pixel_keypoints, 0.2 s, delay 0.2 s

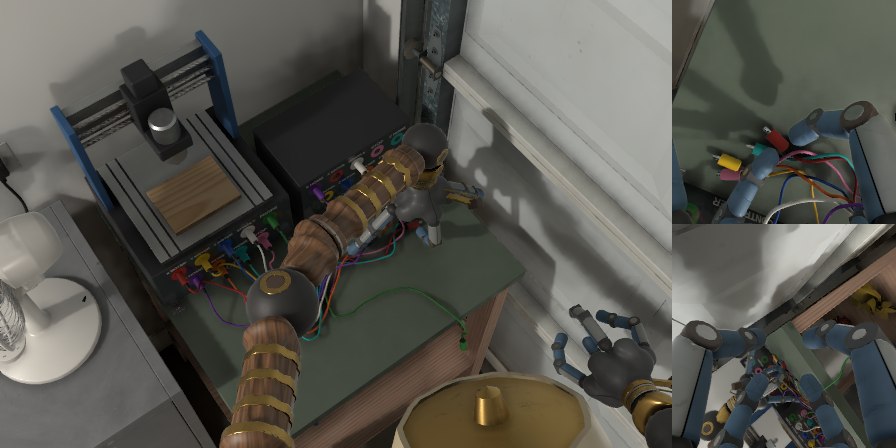R 456 194 1494, -23 -47 85, -86 50 5, 61, tips 0 -40 179, 41 0 179, 0 41 179, -40 0 179. L 165 3 1675, 3 50 87, 43 77 -46, 22, tips 0 20 163, 146 0 157, 0 -22 163, -145 0 159. Base. Camera 2301, -3 -50 -87

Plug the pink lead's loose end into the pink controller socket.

R779716500765638500724673500t500501499i500500500m500501500r500500500 L581457505581513506574492504t500500500i500500500m500500500r497500497 B500500500
